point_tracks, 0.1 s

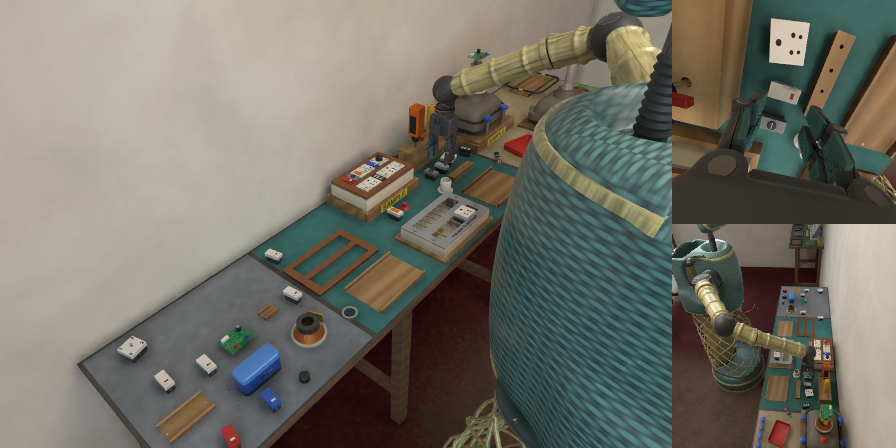R 356 -234 1675, 5 79 61, 73 38 -57, 53. Camera 933, -6 -79 -61
0: (442.8, 121.5, 1.602)
1: (431.0, 150.8, 1.695)
2: (449.3, 157.3, 1.654)

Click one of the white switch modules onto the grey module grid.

0: (442.2, 125.0, 1.614)
1: (430.4, 153.6, 1.708)
2: (448.6, 160.3, 1.667)
